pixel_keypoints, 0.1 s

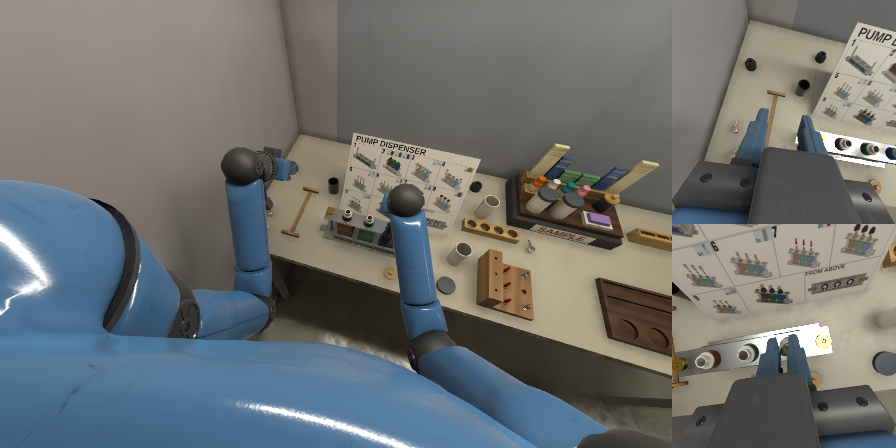R 181 -36 773, 15 6 99, 95 26 -16, 12. L -141 -159 723, 19 -21 96, 96 23 -15, 38. Base. Head 18 58. Camera 1653, 0 -53 -85

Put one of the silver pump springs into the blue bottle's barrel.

R563474503555481502562483504 L430414500 B500500500 E499500
